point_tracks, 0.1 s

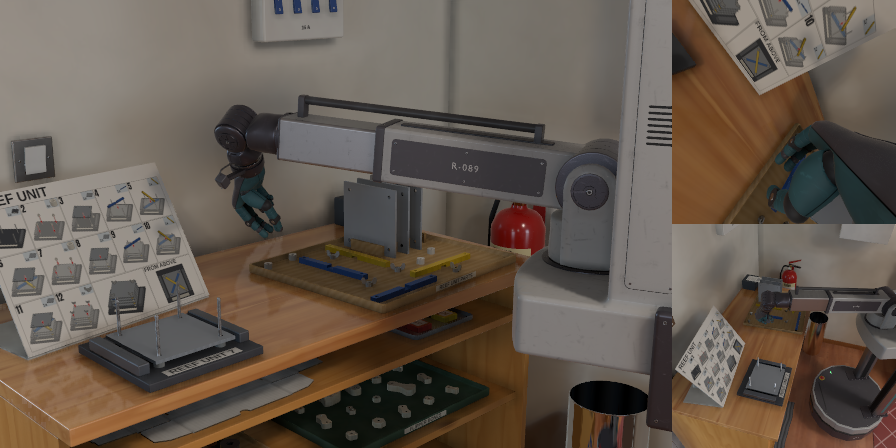R -128 7 1811, 61 75 25, -56 18 81, 28, tips 15 26 122, 24 69 123, 6 69 123, -9 31 78, -18 32 70. Base. Camera 627, -1 -97 -25
0: (230.9, 179.9, 1.781)
1: (276.0, 224.3, 1.791)
2: (263.9, 228.7, 1.830)
3: (0.015, 0.026, 0.122)
4: (0.024, 0.069, 0.123)
5: (0.006, 0.069, 0.123)
6: (-0.009, 0.031, 0.078)
7: (-0.018, 0.032, 0.070)
base: (0.000, 0.000, 0.000)

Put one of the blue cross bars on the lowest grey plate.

0: (246.5, 177.7, 1.835)
1: (281.5, 228.1, 1.831)
2: (274.7, 228.8, 1.876)
